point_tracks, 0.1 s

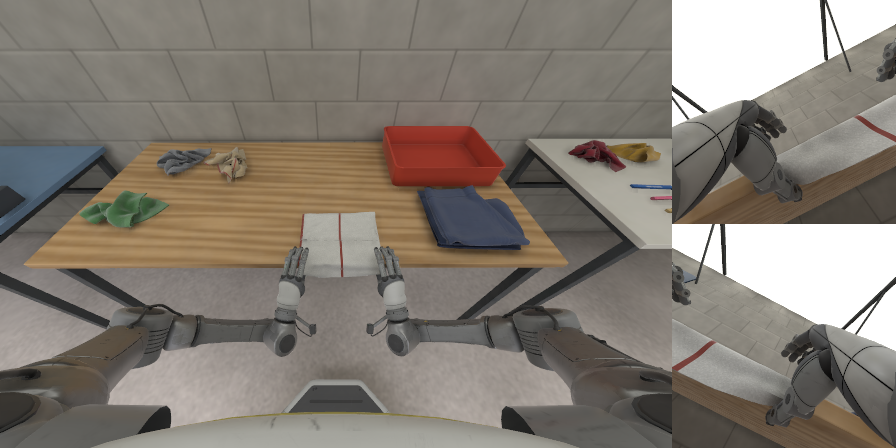R 134 120 720, -21 -68 70, -1 -71 -70, 85, tips 10 0 134, 25 102 136, 7 102 135, -12 102 131. L -101 121 719, 21 -69 70, -2 71 70, 86, tips 10 0 134, 25 -102 136, 7 -102 135, -11 -103 132. Base. Head 0 49. Camera 623, 0 -66 -75
0: (391.0, 294.2, 0.636)
1: (375.0, 269.6, 0.757)
2: (378.9, 250.1, 0.683)
3: (0.010, 0.000, 0.134)
4: (0.025, 0.102, 0.136)
5: (0.007, 0.102, 0.135)
6: (-0.012, 0.102, 0.131)
10: (290.7, 294.6, 0.635)
11: (304.8, 269.9, 0.756)
12: (302.1, 250.3, 0.682)
13: (0.010, 0.000, 0.134)
14: (0.025, -0.102, 0.136)
15: (0.007, -0.102, 0.135)
16: (-0.011, -0.103, 0.132)
base: (0.000, 0.000, 0.000)
head: (0.001, 0.848)

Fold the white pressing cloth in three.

0: (391.6, 296.5, 0.630)
1: (375.3, 271.3, 0.751)
2: (379.3, 251.9, 0.677)
3: (0.010, 0.001, 0.134)
4: (0.025, 0.101, 0.136)
5: (0.007, 0.101, 0.135)
10: (290.1, 296.9, 0.629)
11: (304.4, 271.5, 0.750)
12: (301.7, 252.1, 0.676)
13: (0.010, -0.001, 0.134)
15: (0.007, -0.101, 0.135)
16: (-0.011, -0.102, 0.132)
